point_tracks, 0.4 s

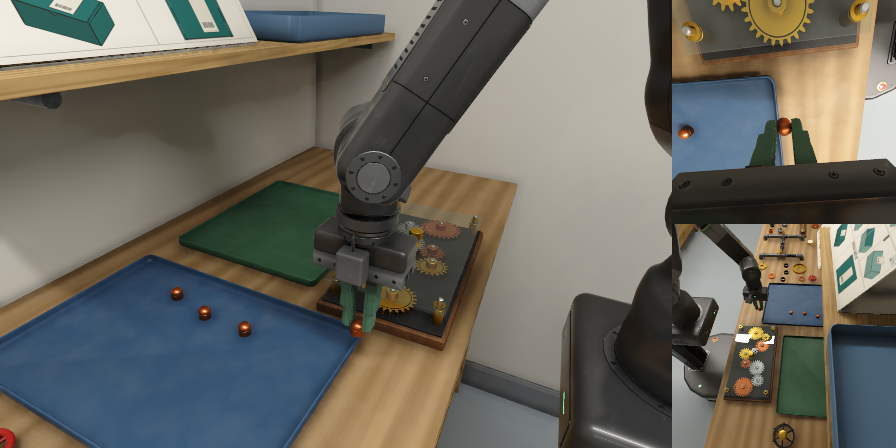R 29 117 546, -4 89 45, 90 23 -38, 16. Camera 428, 4 -89 -45
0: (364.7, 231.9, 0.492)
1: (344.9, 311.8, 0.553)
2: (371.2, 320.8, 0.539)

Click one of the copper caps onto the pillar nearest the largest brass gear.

0: (432.5, 193.9, 0.516)
1: (412.4, 275.9, 0.575)
2: (427.5, 280.3, 0.567)
